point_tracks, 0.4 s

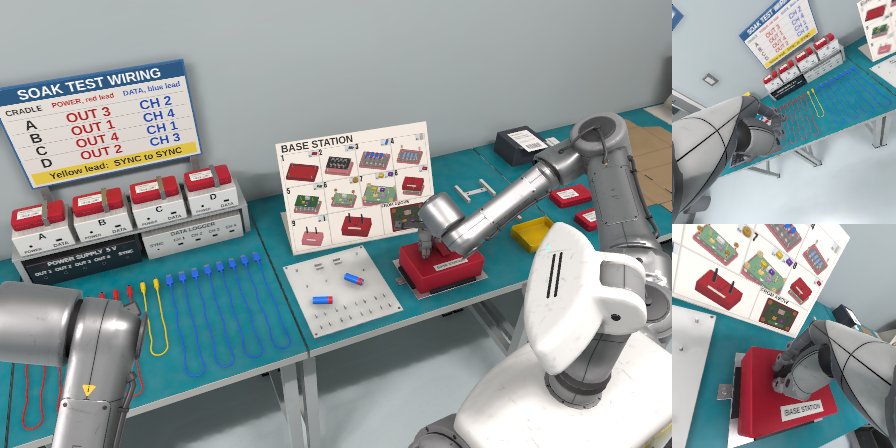R 225 64 1339, 2 76 65, 15 -64 75, 10, tips 16 34 135, 26 59 136, 7 62 136, -11 43 71. L -337 189 727, 2 76 64, 54 54 -65, 0, tips 27 -85 103, 30 -114 134, 6 -44 70, -11 -41 63. Base. Camera 998, -1 -76 -65
0: (428.9, 211.3, 1.262)
1: (424.3, 252.5, 1.328)
2: (424.5, 244.4, 1.350)
3: (0.016, 0.034, 0.135)
4: (0.026, 0.059, 0.136)
5: (0.007, 0.062, 0.136)
6: (-0.011, 0.043, 0.071)
10: (56.9, 302.7, 0.650)
11: (89.6, 366.6, 0.721)
12: (86.2, 356.3, 0.734)
13: (0.027, -0.085, 0.103)
14: (0.030, -0.114, 0.134)
15: (0.006, -0.044, 0.070)
16: (-0.011, -0.041, 0.063)
base: (0.000, 0.000, 0.000)

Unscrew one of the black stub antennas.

0: (428.8, 211.5, 1.262)
1: (425.2, 251.4, 1.331)
2: (423.5, 246.0, 1.347)
3: (0.017, 0.047, 0.131)
4: (0.024, 0.055, 0.133)
5: (0.006, 0.058, 0.133)
6: (-0.011, 0.043, 0.067)
10: (56.7, 302.9, 0.650)
11: (89.6, 366.8, 0.720)
12: (86.1, 356.5, 0.733)
14: (0.031, -0.119, 0.132)
15: (0.006, -0.043, 0.070)
16: (-0.010, -0.040, 0.064)
